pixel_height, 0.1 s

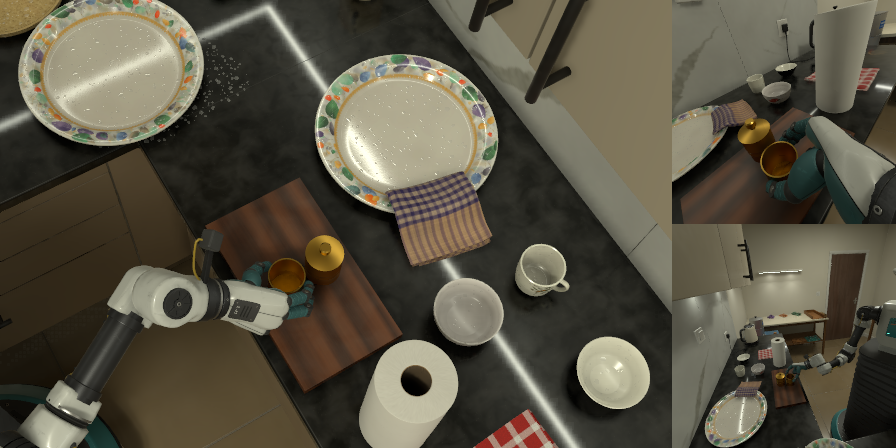R 9 1339 515, 37 68 63, 86 1 -51, 56, tips 15 9 124, 23 80 126, 7 81 126, -10 42 56, -22 42 51. Camera 1404, 6 91 42, 100 -6 0

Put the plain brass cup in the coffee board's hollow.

R284278075500500500518t500491500i500511500m500510500r501498502l500498502
